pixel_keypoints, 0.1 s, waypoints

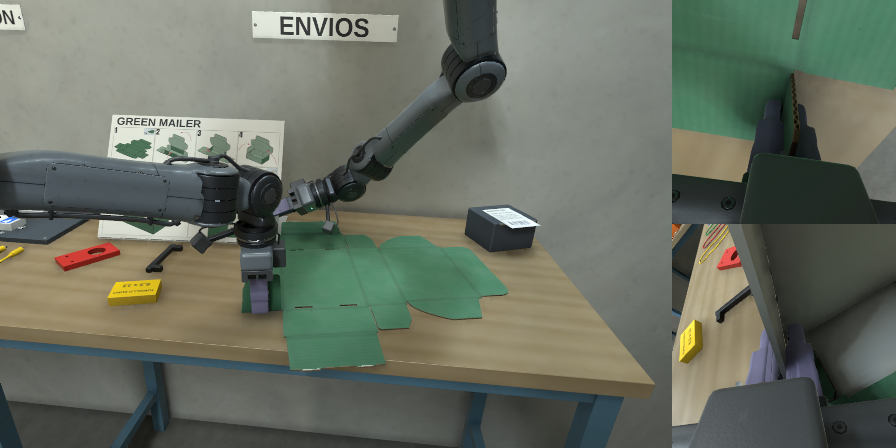R -166 -23 1003, -94 35 4, 9 13 99, 9. L -132 138 742, -3 91 41, 14 41 -90, 7. Base. Camera 435, 3 -92 -38

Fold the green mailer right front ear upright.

R476455503429482514432484505 L410527492413626493414616485 B500500500
